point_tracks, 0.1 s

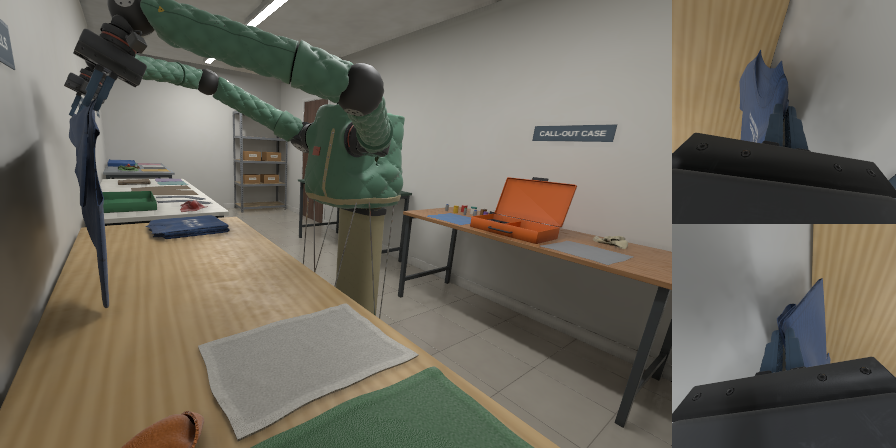R -901 -380 1083, -37 93 -6, 66 31 69, 6. L -493 -245 634, -37 93 -6, -66 -30 -69, 5. Base. Camera 1264, 6 -97 -24
0: (88.7, 81.9, 1.090)
1: (69.6, 111.0, 1.074)
2: (78.9, 115.2, 1.092)
10: (115.6, 48.6, 0.641)
11: (83.8, 98.1, 0.625)
12: (98.7, 105.3, 0.642)
base: (0.000, 0.000, 0.000)

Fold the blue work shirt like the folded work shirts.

0: (97.8, 90.5, 1.111)
1: (79.2, 119.2, 1.095)
2: (88.2, 123.2, 1.113)
10: (129.8, 63.9, 0.661)
11: (99.0, 112.1, 0.645)
12: (113.9, 119.0, 0.664)
